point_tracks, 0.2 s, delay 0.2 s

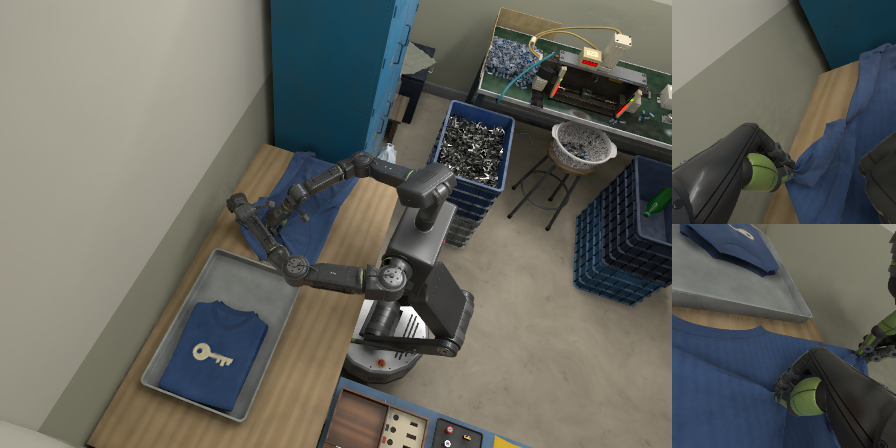R -250 31 1925, -10 53 84, -89 34 -31, 0, tips 14 41 125, 22 51 126, 4 52 126, -13 47 122, -28 49 109. L -382 -58 1859, -16 38 91, 39 87 -30, 0, tips 14 -40 125, 22 -51 126, 3 -50 126, -13 -47 122, -28 -49 109. Base. Camera 2490, 9 -53 -84
0: (275.5, 214.8, 1.824)
1: (278.1, 229.5, 1.928)
2: (273.7, 231.1, 1.922)
3: (0.014, 0.041, 0.125)
4: (0.022, 0.051, 0.126)
5: (0.004, 0.052, 0.126)
6: (-0.013, 0.047, 0.122)
7: (-0.028, 0.049, 0.109)
10: (240.5, 195.9, 1.750)
11: (242.2, 210.8, 1.856)
12: (240.5, 206.6, 1.862)
13: (0.014, -0.040, 0.125)
14: (0.022, -0.051, 0.126)
15: (0.003, -0.050, 0.126)
16: (-0.013, -0.047, 0.122)
17: (-0.028, -0.049, 0.109)
base: (0.000, 0.000, 0.000)

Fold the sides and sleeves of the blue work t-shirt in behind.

0: (274.1, 214.9, 1.831)
1: (276.8, 229.8, 1.935)
2: (272.4, 231.3, 1.929)
3: (0.020, 0.076, 0.106)
4: (0.019, 0.031, 0.116)
5: (0.005, 0.041, 0.120)
7: (-0.027, 0.050, 0.109)
13: (0.020, -0.076, 0.106)
14: (0.018, -0.030, 0.116)
15: (0.005, -0.039, 0.120)
16: (-0.013, -0.048, 0.122)
